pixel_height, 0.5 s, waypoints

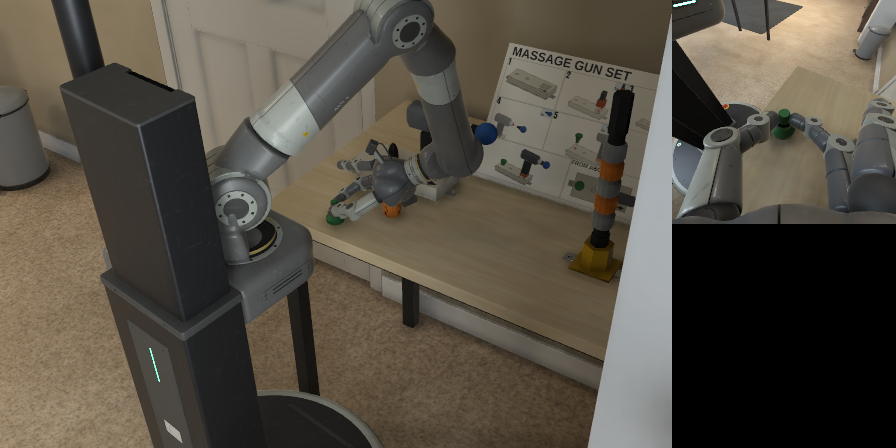R -51 949 1377, -85 50 15, 18 0 98, 12, tips 0 -19 176, 30 113 167, 0 16 178, -30 112 166. Base. Camera 992, -4 59 81, 100 6 0

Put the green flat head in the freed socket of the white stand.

R339198057499500499488t500508497i500499501m500488495r500489506 B500500500
